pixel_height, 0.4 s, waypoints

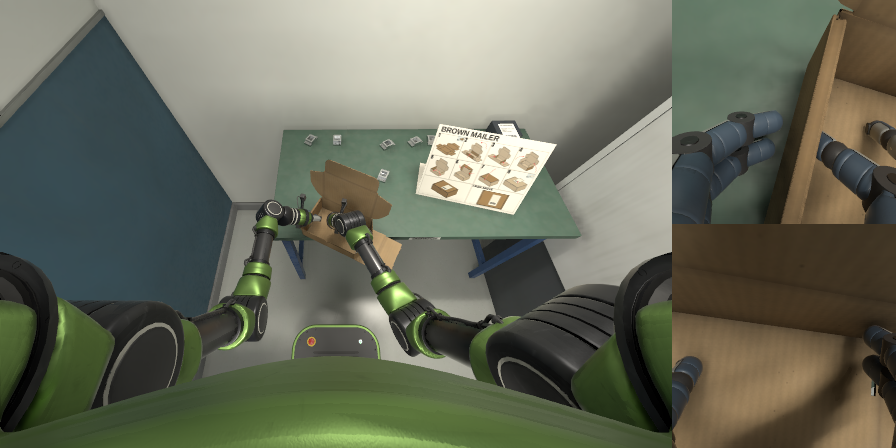R 45 882 478, 29 86 42, 94 -18 -28, 118, tips 0 -70 145, 12 65 147, -12 66 146. L -107 875 508, 20 82 53, 96 -5 -28, 16, tips 0 22 144, 12 -10 144, -12 -13 144. Base. Head 0 62. Camera 913, 0 88 47, 100 0 0

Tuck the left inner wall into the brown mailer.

R347224017496499495488t500505502i500501499m500500500 L310208041527498498484t500485495i500505498m500505498 B500500500
